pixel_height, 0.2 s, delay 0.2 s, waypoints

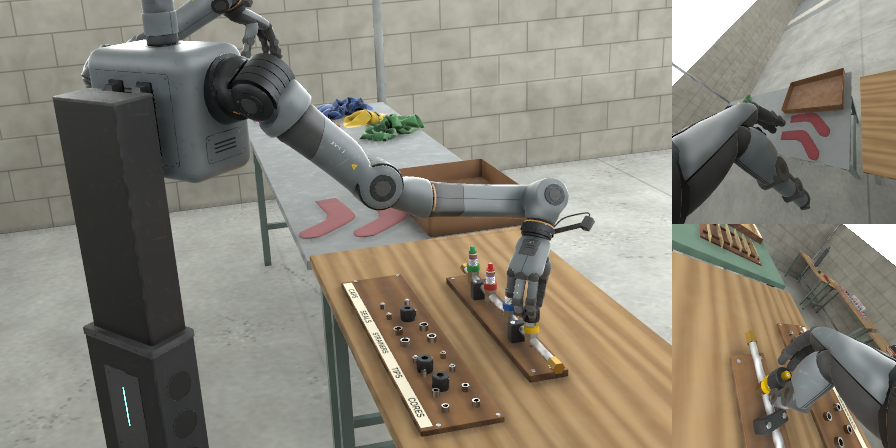R 338 736 1504, -1 100 -1, -56 -1 -83, 39, tips 17 19 123, 26 74 124, 6 75 124, -13 40 66. L -217 310 2186, 0 100 0, -61 0 -79, 96, tips 17 13 122, 29 -106 123, 6 -107 125, -18 -107 121. Base. Camera 841, -2 34 94, 100 7 0

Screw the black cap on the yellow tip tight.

R531306104501403501501t500500500i500500500m500500500r500500500 L259056531 B500500500
